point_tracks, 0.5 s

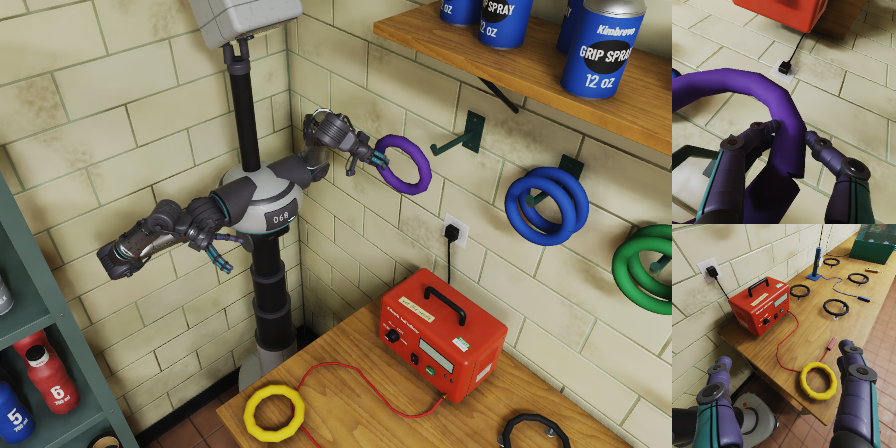R -233 68 1219, 84 48 24, -14 62 -77, 83, tips 0 -50 96, 8 49 97, -8 49 97. L 107 -142 1278, 68 36 64, -64 -15 75, 20, tips 0 22 95, 8 -8 97, -8 -11 98. Camera 1297, 0 -76 -65
0: (185.3, 227.6, 1.190)
1: (239.3, 238.4, 1.259)
2: (226.4, 268.6, 1.179)
3: (0.000, -0.050, 0.096)
4: (0.008, 0.049, 0.097)
5: (-0.008, 0.049, 0.097)
10: (346.6, 140.5, 1.201)
11: (374.0, 163.1, 1.293)
12: (385.7, 164.1, 1.263)
13: (0.000, 0.022, 0.095)
14: (0.008, -0.008, 0.097)
15: (-0.008, -0.011, 0.098)

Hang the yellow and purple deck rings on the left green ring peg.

10: (365.8, 130.5, 1.196)
11: (396.0, 158.7, 1.273)
12: (403.3, 158.6, 1.252)
13: (0.000, -0.008, 0.082)
14: (0.008, 0.016, 0.081)
15: (-0.008, 0.019, 0.076)
